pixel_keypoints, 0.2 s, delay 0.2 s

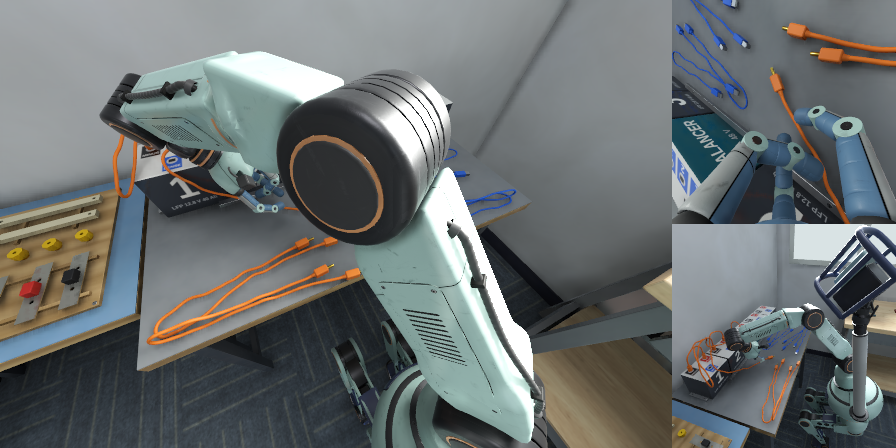R -121 -63 497, 60 37 71, -78 47 41, 31, tips 0 28 102, 18 10 147, -18 10 147. Base. Camera 448, 0 -59 -81

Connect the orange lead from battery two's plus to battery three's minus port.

R409409549465444524448464535t500500499i500500500m500500500 B500500500
